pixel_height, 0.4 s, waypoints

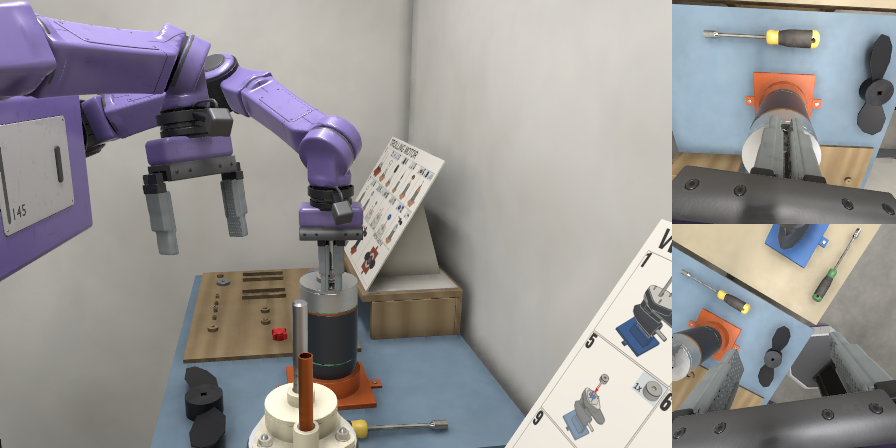R -163 200 686, 13 98 -12, -66 0 -75, 94. L -6 320 845, 1 100 0, -100 1 0, 10. Base. Camera 535, 0 26 97, 100 0 0

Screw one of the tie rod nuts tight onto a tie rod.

R203234335 L325280215501597501498 B500500500
